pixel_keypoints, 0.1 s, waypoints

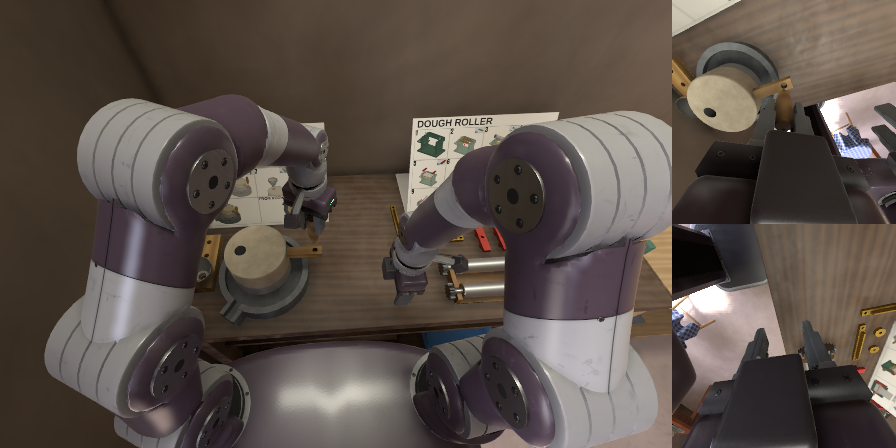R 136 138 664, 0 57 82, -6 -82 57, 50. L -51 2 677, 0 57 82, 90 36 -25, 26. Base. Camera 799, 0 -57 -82

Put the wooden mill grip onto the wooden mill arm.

R572554500 L472463545480516543472510533 B501500500
